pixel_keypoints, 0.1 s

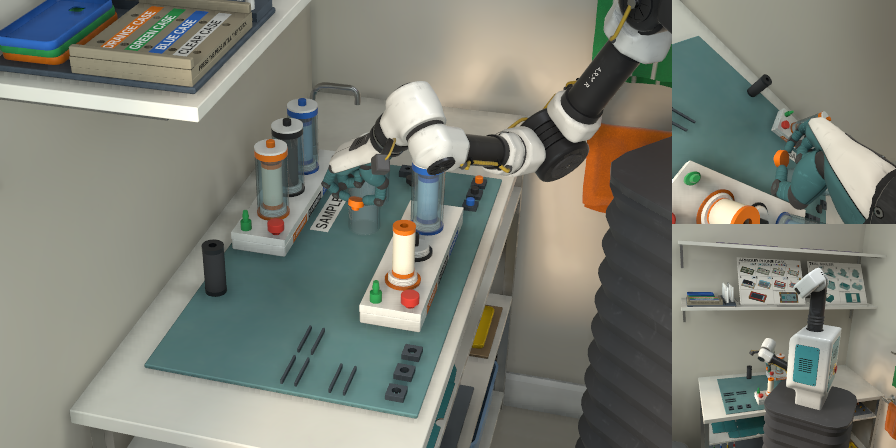R 35 -34 1802, 11 73 67, -92 -18 35, 10, tips 17 29 106, 18 65 108, 6 45 63, -10 43 56, -22 42 51. Base. Camera 1889, -1 -86 -51

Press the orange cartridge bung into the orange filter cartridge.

R540384483549462493538460489t501506498i501494497m500500501r500500500l500500501 B500500500
